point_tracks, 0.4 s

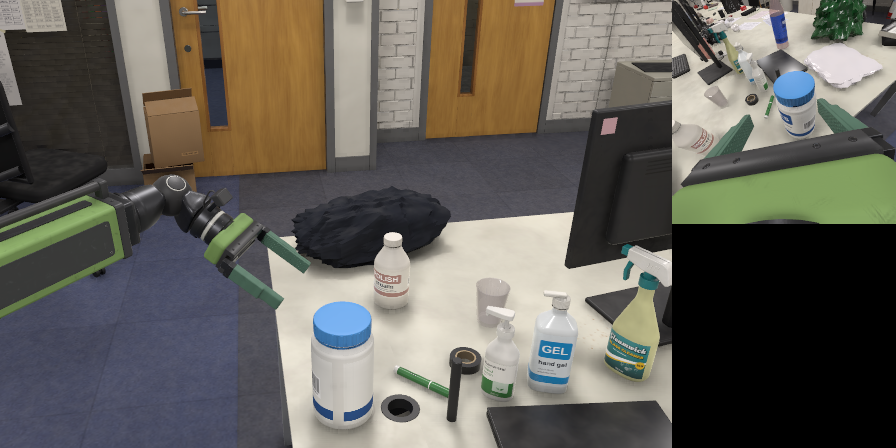R -82 101 1102, 81 59 -2, -34 44 -83, 110. Camera 837, -1 -89 -46
0: (232.8, 240.2, 1.105)
1: (302.3, 262.5, 1.156)
2: (272.4, 300.6, 1.048)

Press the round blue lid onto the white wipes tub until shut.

done
